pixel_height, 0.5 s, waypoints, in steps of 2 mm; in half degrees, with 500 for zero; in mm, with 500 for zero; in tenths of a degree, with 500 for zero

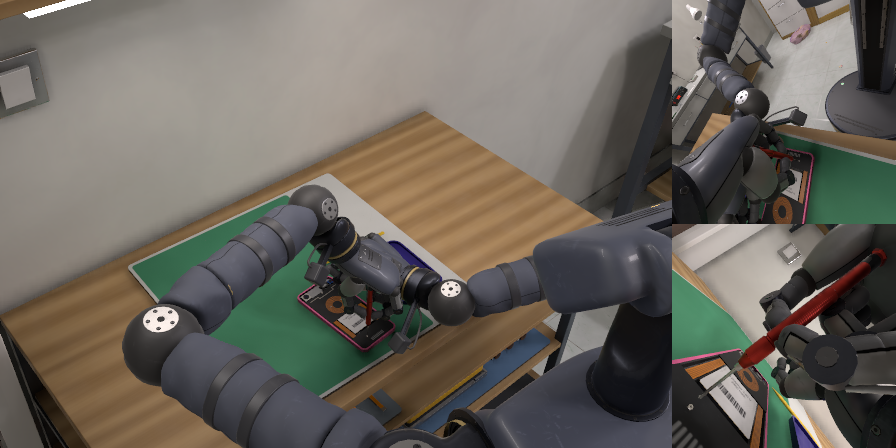R 26 960 978, -51 64 58, -65 -73 23, 0, tips 35 65 102, 20 42 63, 5 40 64, -10 38 59, -22 37 55. L 76 939 847, -5 100 1, -99 -6 9, 0, tips 18 -34 106, 19 -54 108, 6 -45 62, -10 -43 56, -22 -42 51. Base. Camera 1796, 2 66 75, 100 -2 0

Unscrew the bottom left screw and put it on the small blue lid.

R337267418t500500500i500500501m500500500r500500500l500500500 L369318427501502500500t500495497i501507496m500500500r500500500l500500501
